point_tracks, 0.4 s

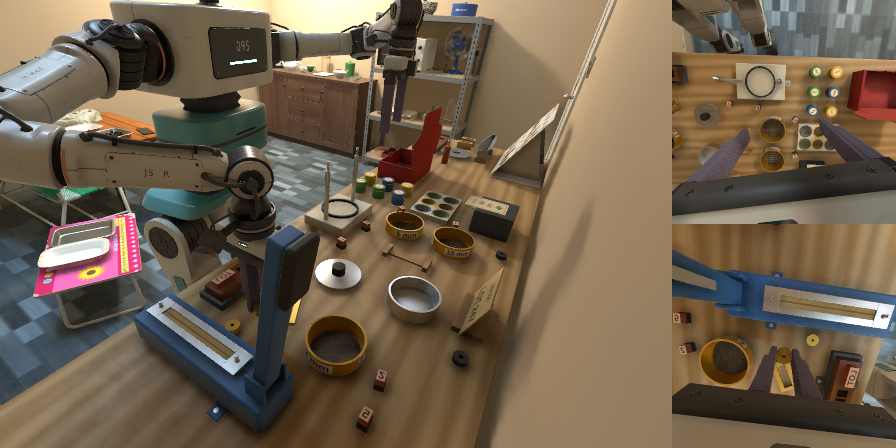R -133 150 588, -5 85 52, -84 -32 45, 26. L 153 -282 915, -5 85 52, 38 -46 80, 128. Base. Camera 524, 5 -85 -52
0: (255.4, 252.8, 0.526)
1: (270.3, 312.8, 0.578)
2: (251.1, 301.6, 0.599)
10: (396.7, 74.3, 0.852)
11: (396.4, 115.9, 0.974)
12: (383.0, 127.5, 0.856)
base: (0.000, 0.000, 0.000)

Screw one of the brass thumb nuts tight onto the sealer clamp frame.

0: (237.7, 260.7, 0.473)
1: (251.0, 327.5, 0.522)
2: (239.6, 311.5, 0.549)
10: (396.7, 74.3, 0.852)
11: (396.4, 115.9, 0.974)
12: (383.0, 127.5, 0.855)
